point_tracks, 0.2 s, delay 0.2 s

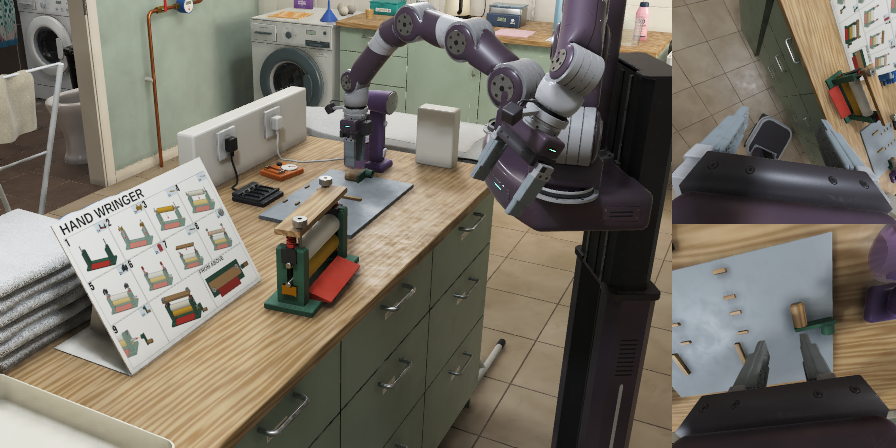R 53 -181 2264, 0 92 40, 47 -35 81, 44. L 261 -55 1308, -45 79 41, -40 -59 70, 94. Base. Camera 836, 0 -92 -40
0: (354.3, 116.7, 2.216)
1: (348.7, 161.5, 2.238)
2: (359.0, 154.9, 2.290)
10: (537.8, 126.5, 1.259)
11: (478.1, 169.9, 1.348)
12: (516.4, 209.3, 1.268)
base: (0.000, 0.000, 0.000)

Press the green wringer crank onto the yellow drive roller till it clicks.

0: (354.2, 116.7, 2.215)
1: (348.7, 161.5, 2.237)
2: (359.0, 154.9, 2.289)
10: (537.6, 126.8, 1.258)
11: (478.0, 170.1, 1.347)
12: (516.3, 209.6, 1.267)
base: (-0.024, -0.057, 0.055)
